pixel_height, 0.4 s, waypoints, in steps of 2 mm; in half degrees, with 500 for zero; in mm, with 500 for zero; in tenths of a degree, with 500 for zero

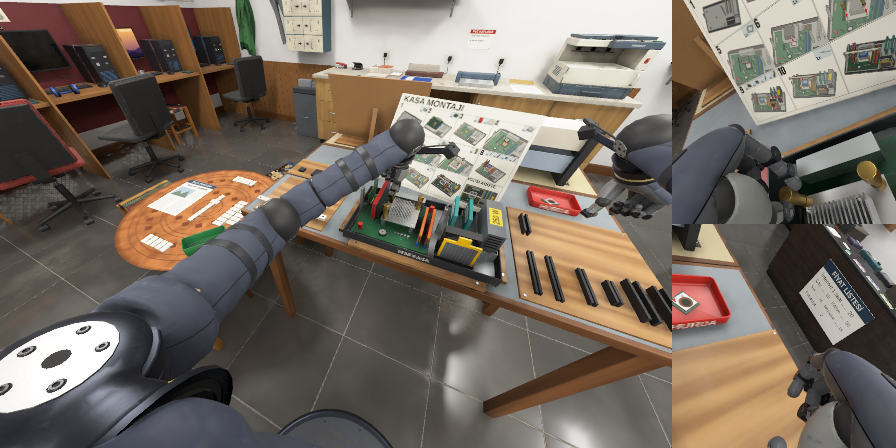R 613 341 394, -1 100 0, 99 0 14, 25, tips 17 19 106, 16 75 108, 6 44 74, -10 40 66, -21 39 60. L 172 374 554, -1 100 2, -17 1 -99, 0, tips 6 -37 125, 24 -55 126, 7 -45 69, -10 -42 62, -21 -41 56. Base. Camera 1263, 0 68 73, 100 0 0

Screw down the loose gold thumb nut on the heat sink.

R598216461500500500501t500500500i500501500m500500500r500500499l500500500 L393189444500500500507t504507499i497492500m500500499r500500499l500500500
